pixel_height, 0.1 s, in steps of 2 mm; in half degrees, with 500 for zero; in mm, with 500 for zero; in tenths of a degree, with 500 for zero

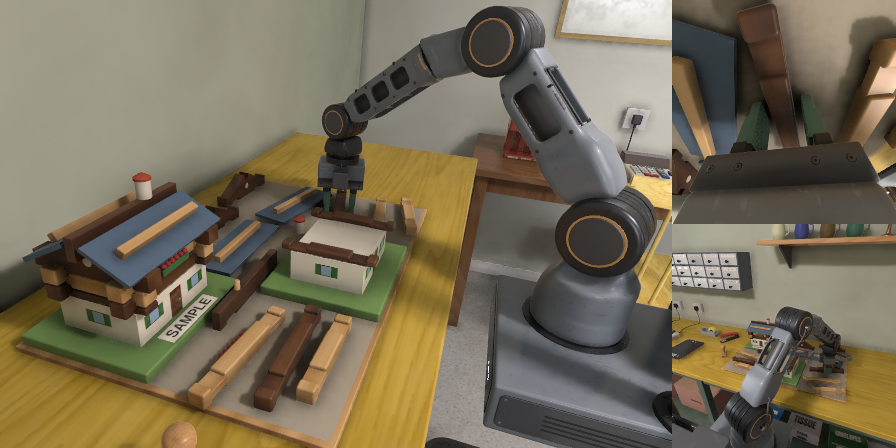R 30 413 934, 0 100 0, 100 0 -7, 41. Base. Camera 1289, 2 44 90, 100 -6 0

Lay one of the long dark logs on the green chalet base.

R338205438500500500460
